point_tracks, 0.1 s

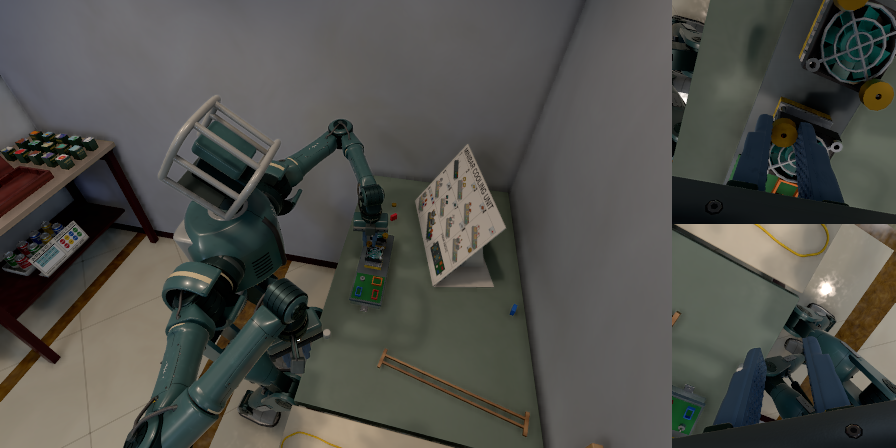R -83 284 772, 2 72 69, -89 33 -32, 31. L 115 63 1242, 2 72 69, 100 4 -8, 19. Base. Camera 1011, -2 -72 -69
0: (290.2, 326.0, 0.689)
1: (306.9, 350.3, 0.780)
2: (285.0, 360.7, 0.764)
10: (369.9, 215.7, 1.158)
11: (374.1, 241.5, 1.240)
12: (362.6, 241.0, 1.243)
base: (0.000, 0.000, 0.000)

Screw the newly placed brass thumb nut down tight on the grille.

0: (290.3, 326.0, 0.689)
1: (307.0, 350.2, 0.780)
2: (285.0, 360.7, 0.764)
10: (370.0, 216.0, 1.157)
11: (371.1, 242.7, 1.236)
12: (365.9, 240.4, 1.245)
